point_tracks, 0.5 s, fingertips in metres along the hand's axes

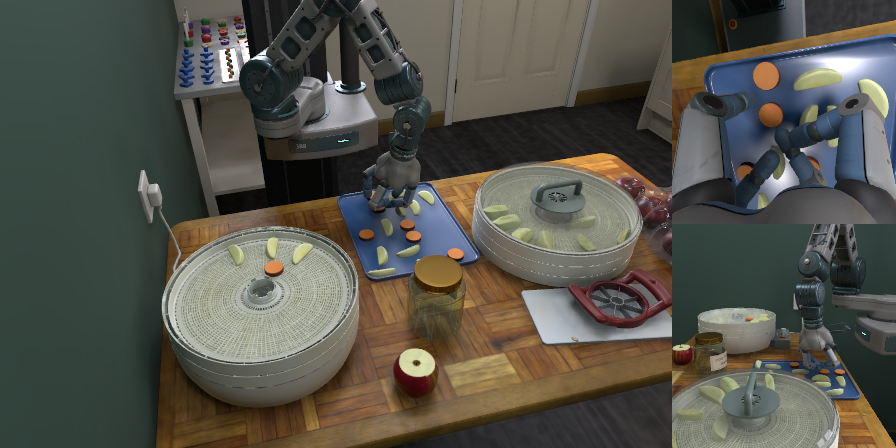R 129 -46 1281, -12 70 71, 76 52 -39, 40, tips 0 -63 158, 21 0 125, 0 -4 147, -21 0 125. Base. Camera 772, -5 -80 -60
0: (397.6, 166.3, 1.197)
1: (378.0, 198.1, 1.293)
2: (397.5, 210.6, 1.269)
3 thumb: (0.000, -0.063, 0.158)
4 index: (0.021, 0.000, 0.125)
5 middle: (0.000, -0.004, 0.147)
6 ring: (-0.021, 0.000, 0.125)
base: (0.000, 0.000, 0.000)

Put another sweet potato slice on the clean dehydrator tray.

0: (397.5, 174.0, 1.209)
1: (378.4, 205.2, 1.305)
2: (397.7, 217.5, 1.282)
3 thumb: (0.000, -0.062, 0.158)
4 index: (0.020, 0.000, 0.124)
5 middle: (0.000, -0.003, 0.147)
6 ring: (-0.020, 0.000, 0.124)
